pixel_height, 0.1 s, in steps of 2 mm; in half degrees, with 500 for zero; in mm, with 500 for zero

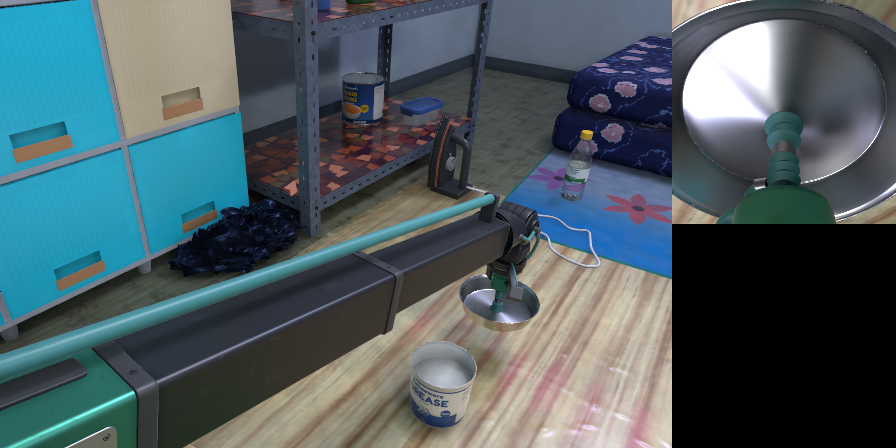R 315 665 805, 0 100 0, -99 0 -13, 0. Camera 766, 0 51 86, 100 0 0

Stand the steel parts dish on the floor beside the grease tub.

R495322027500500500500
